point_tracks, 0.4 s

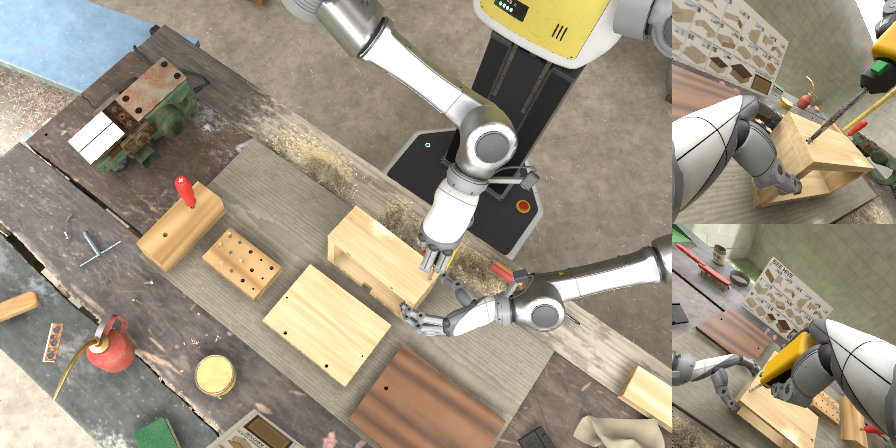R 183 48 1027, -1 42 91, -52 77 -36, 35, tips 14 25 134, 27 76 135, 7 76 135, -11 46 60. L 172 137 1191, -73 -43 53, 64 -70 32, 83, tips 10 1 134, 25 -98 136, 7 -99 136, -11 -99 131. Base. Camera 2055, 2 -40 -92
0: (453.6, 221.4, 0.918)
1: (447.5, 237.9, 1.037)
2: (433.1, 263.0, 1.017)
3: (0.014, 0.025, 0.134)
4: (0.027, 0.076, 0.135)
5: (0.007, 0.076, 0.135)
6: (-0.011, 0.046, 0.060)
10: (471.3, 322.0, 1.128)
11: (435.5, 272.5, 1.208)
12: (405.1, 310.2, 1.175)
13: (0.010, 0.001, 0.134)
14: (0.025, -0.098, 0.136)
15: (0.007, -0.099, 0.136)
16: (-0.011, -0.099, 0.131)
base: (0.000, 0.000, 0.000)

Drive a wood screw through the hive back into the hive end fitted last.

0: (450.9, 224.9, 0.932)
1: (443.1, 243.7, 1.048)
2: (432.4, 261.7, 1.034)
3: (0.019, 0.069, 0.116)
4: (0.023, 0.052, 0.127)
5: (0.006, 0.055, 0.127)
10: (471.3, 322.1, 1.128)
11: (433.5, 275.1, 1.206)
12: (407.3, 307.5, 1.177)
13: (0.007, -0.048, 0.128)
14: (0.023, -0.071, 0.134)
15: (0.007, -0.084, 0.134)
16: (-0.012, -0.091, 0.131)
